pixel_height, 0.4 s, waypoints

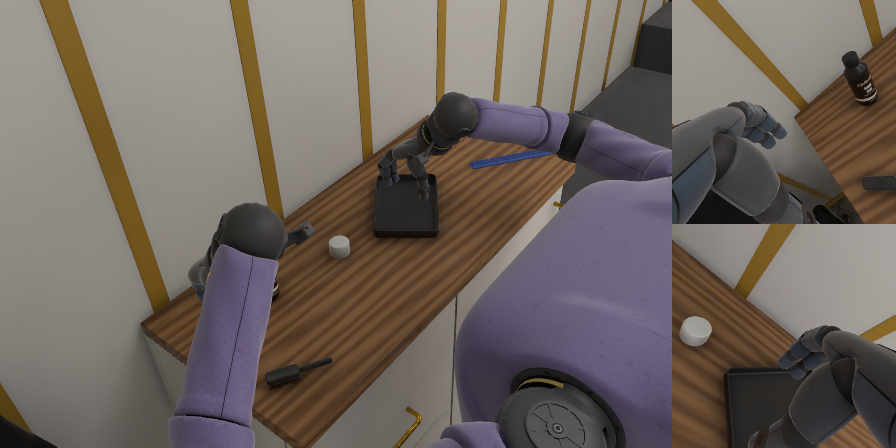R 75 701 994, 1 100 0, -67 1 74, 68, tips 17 -1 105, 26 82 107, 7 82 107. L -187 599 605, 0 100 0, 76 0 -66, 83, tips 17 11 104, 26 -92 107, 7 -92 107. Camera 822, -5 62 79, 100 8 0

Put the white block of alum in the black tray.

R360210090500505501501t500500500i500500500m500500500 L193334223500500500500
